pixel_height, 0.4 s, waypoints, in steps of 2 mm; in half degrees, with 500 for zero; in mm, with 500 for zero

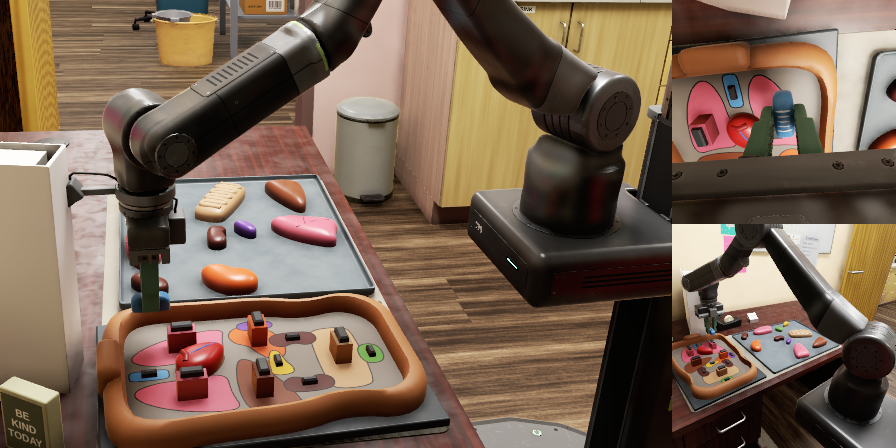R -205 557 961, 0 100 0, -23 0 97, 20. Camera 1401, 2 42 91, 100 -5 0

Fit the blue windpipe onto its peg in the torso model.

R147328419499497500481
